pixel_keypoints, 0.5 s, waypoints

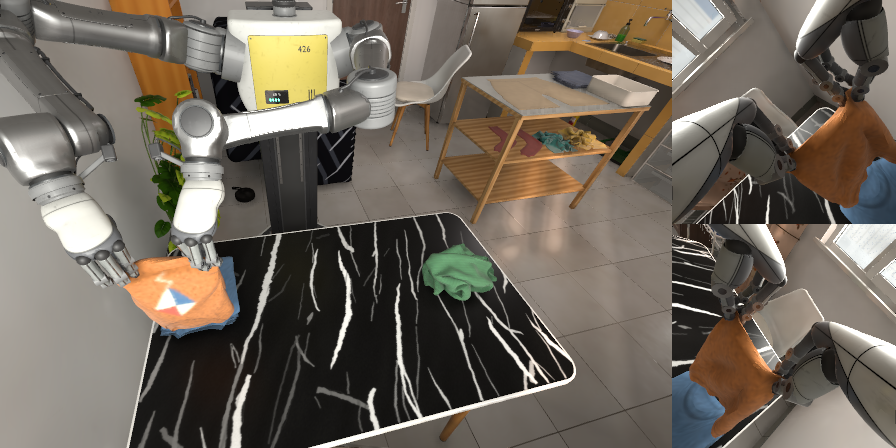R -364 83 544, -3 74 68, 68 51 -52, 1, tips 17 40 134, 26 55 136, 7 57 138, -11 51 132. L -241 65 573, -4 74 67, -3 -67 74, 0, tips 17 -39 134, 26 -54 136, 7 -55 137, -11 -51 132. Base. Camera 1461, 4 -74 -67

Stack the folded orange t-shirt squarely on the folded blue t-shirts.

R261497530289580498292586501t507545475i491471485m498481490r500500500 L353480528372558502369570499t506457476i492527485m497517490r500499500 B500500500
